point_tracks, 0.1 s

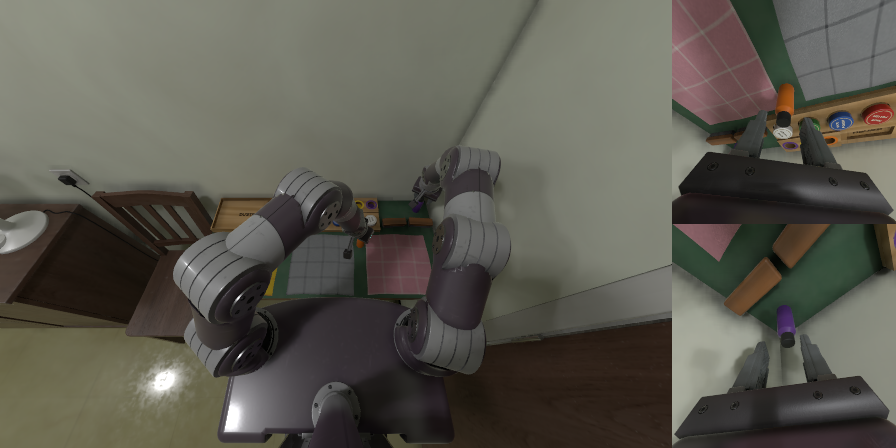R 356 -108 927, 20 22 95, -84 -46 29, 45. L 91 42 841, 20 22 95, -85 -45 28, 47. Base. Head 0 58. Camera 846, 0 -53 -85
0: (427.7, 185.5, 0.813)
1: (429.9, 200.1, 0.918)
2: (414.8, 193.2, 0.936)
10: (356.0, 227.7, 0.726)
11: (351.6, 230.1, 0.850)
12: (367.6, 238.6, 0.831)
base: (0.000, 0.000, 0.000)
head: (0.002, 1.010)

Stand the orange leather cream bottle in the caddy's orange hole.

0: (427.7, 185.5, 0.813)
1: (429.9, 200.1, 0.918)
2: (414.8, 193.2, 0.937)
10: (356.2, 229.3, 0.743)
11: (351.9, 231.5, 0.867)
12: (367.6, 239.8, 0.849)
